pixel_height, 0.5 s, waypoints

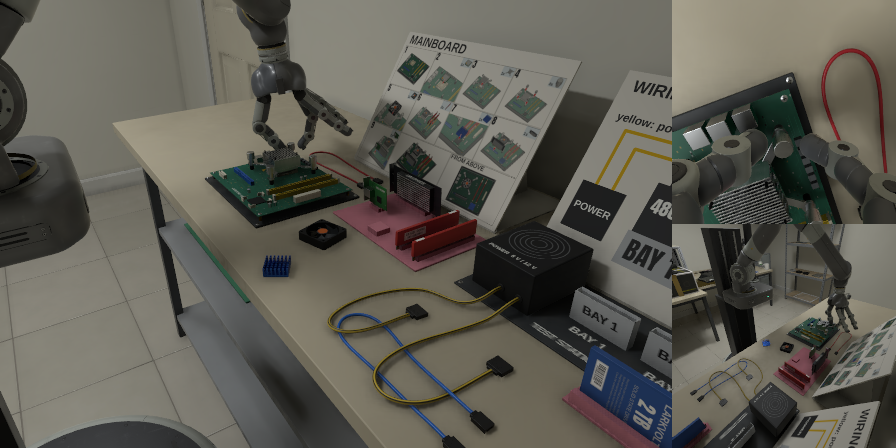R -107 375 1081, 12 99 2, 98 -13 17, 26, tips 0 -26 176, 30 123 158, 0 23 178, -30 122 159. Camera 434, -1 47 88, 100 2 0

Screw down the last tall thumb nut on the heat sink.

R290141060500448501489t500507500i500501500m500493500r500503497
